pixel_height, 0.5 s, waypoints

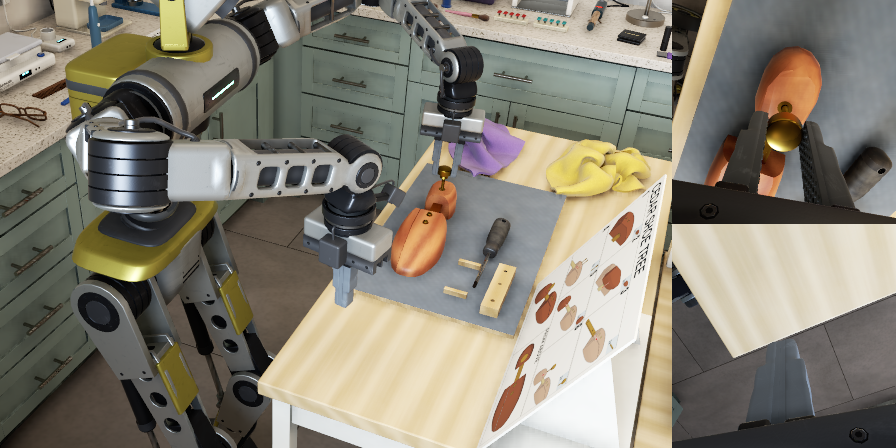R 41 716 917, 0 100 0, 83 0 -56, 0. L 239 770 1388, -3 100 0, 98 3 -18, 25. Base. Camera 876, 2 55 84, 100 -4 0

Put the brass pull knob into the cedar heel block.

R343295160 L443173094500500500495 B500500500
